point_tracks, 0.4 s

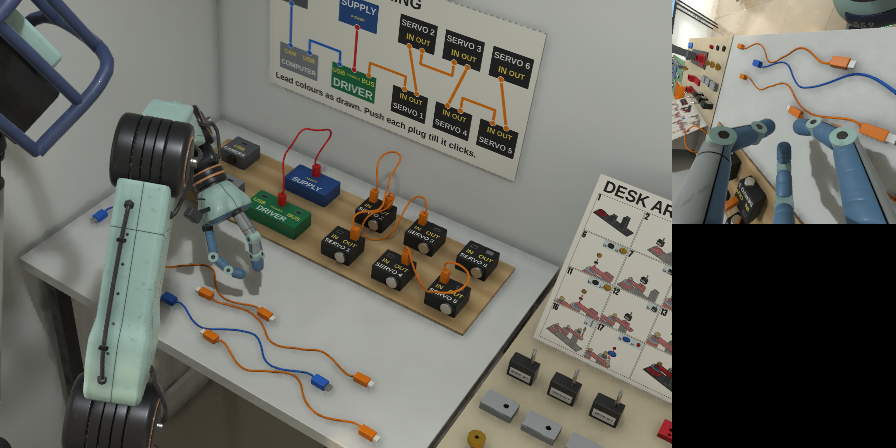R -145 71 1581, 43 90 1, -50 23 84, 25, tips 0 -20 146, 17 10 146, -18 10 147. Base. Camera 1152, 5 -77 -64
0: (218.9, 200.9, 1.579)
1: (255.2, 262.1, 1.562)
2: (244.2, 267.0, 1.599)
3: (0.000, -0.020, 0.146)
4: (0.017, 0.010, 0.146)
5: (-0.018, 0.010, 0.147)
base: (0.000, 0.000, 0.000)

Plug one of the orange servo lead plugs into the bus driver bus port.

0: (209.0, 231.0, 1.590)
1: (255.7, 284.0, 1.574)
2: (243.8, 292.2, 1.608)
3: (0.000, -0.020, 0.147)
4: (0.018, 0.011, 0.146)
